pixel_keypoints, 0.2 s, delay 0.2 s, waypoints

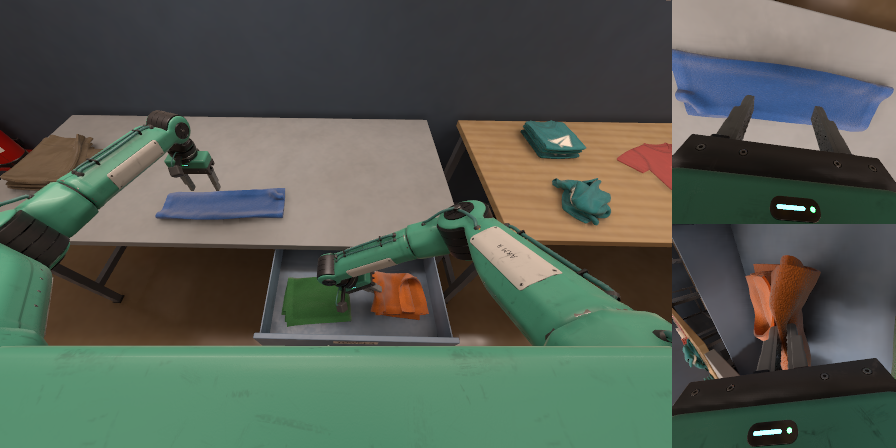R 133 216 833, 72 41 55, -69 41 60, 8. L -417 -120 799, 0 58 81, -100 0 0, 70. Base. Head 0 54. Camera 1541, 0 -58 -81

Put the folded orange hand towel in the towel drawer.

R506583518533598522529599514 L350397501354442501383442501 B500499500
